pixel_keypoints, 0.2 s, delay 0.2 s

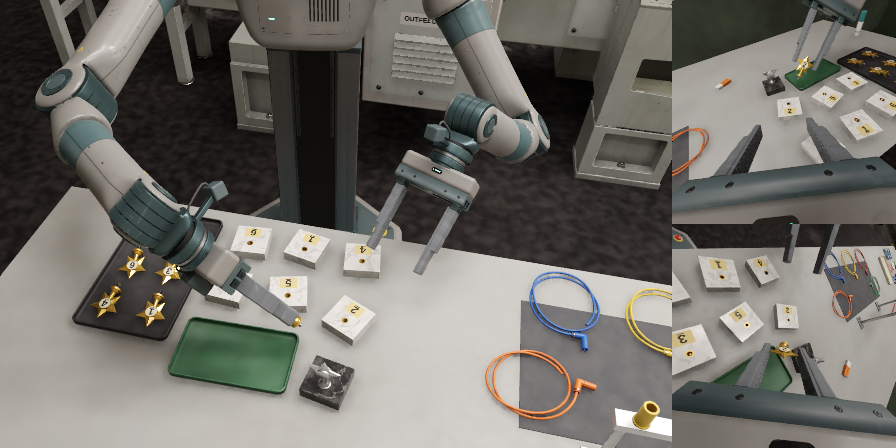R -88 131 932, 62 56 55, 55 20 -81, 50. L 101 51 1014, -48 88 0, -80 -43 42, 82. Camera 1696, 0 -70 -71

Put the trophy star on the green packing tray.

R315615531395629488389673498 L601437499542510499593552499
